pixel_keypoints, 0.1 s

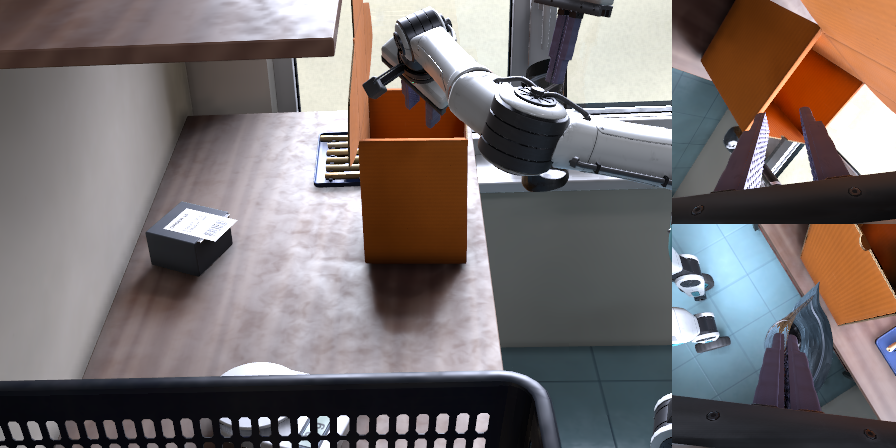R 392 -264 1768, -17 94 30, -73 -32 60, 2. L 141 -185 1603, 9 29 95, -68 -68 27, 36. Base. Camera 1045, -6 -84 -54

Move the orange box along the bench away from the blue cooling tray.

R724188526710288527703284526 L587275516575319513593357509
